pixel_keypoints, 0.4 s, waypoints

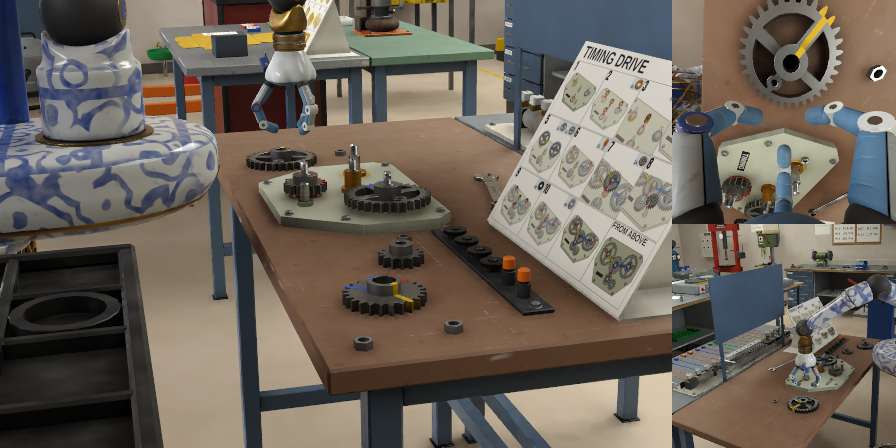R -79 -171 1944, 3 96 27, 100 -5 6, 52, tips 0 -33 134, 30 17 135, -29 17 135. Base. Camera 452, -3 -96 -28

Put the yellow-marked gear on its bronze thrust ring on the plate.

R442281531426375531464373531t500500500i500501500m499500500
